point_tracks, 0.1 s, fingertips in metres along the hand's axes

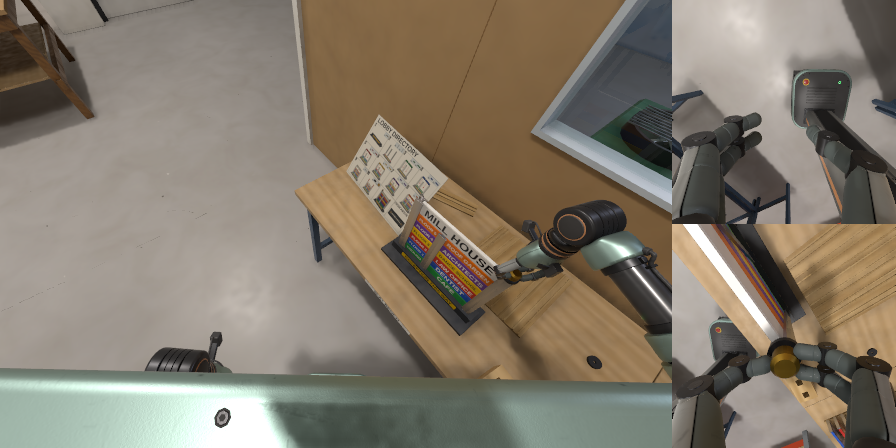R 433 128 653, 0 55 83, 100 -7 5, 20, tips 0 -19 129, 12 17 131, -12 18 131. L -250 359 604, -3 55 83, 100 7 -1, 49, tips 0 34 146, 12 -32 146, -12 -32 146. Base. Camera 943, 0 -55 -83
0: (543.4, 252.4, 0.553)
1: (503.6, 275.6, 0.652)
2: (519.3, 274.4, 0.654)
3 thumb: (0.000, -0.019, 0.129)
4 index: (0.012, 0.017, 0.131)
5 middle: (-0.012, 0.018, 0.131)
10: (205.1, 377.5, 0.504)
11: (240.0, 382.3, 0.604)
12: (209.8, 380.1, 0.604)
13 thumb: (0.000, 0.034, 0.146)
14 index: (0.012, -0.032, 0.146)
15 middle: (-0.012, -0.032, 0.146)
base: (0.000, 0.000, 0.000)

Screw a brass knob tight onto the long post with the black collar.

0: (543.3, 252.3, 0.553)
1: (506.0, 273.0, 0.656)
2: (516.7, 276.7, 0.651)
3 thumb: (0.000, -0.014, 0.126)
4 index: (0.012, 0.012, 0.128)
5 middle: (-0.012, 0.013, 0.128)
10: (205.1, 377.5, 0.504)
11: (240.2, 382.3, 0.604)
12: (209.7, 380.1, 0.604)
14 index: (0.012, -0.033, 0.147)
15 middle: (-0.012, -0.033, 0.147)
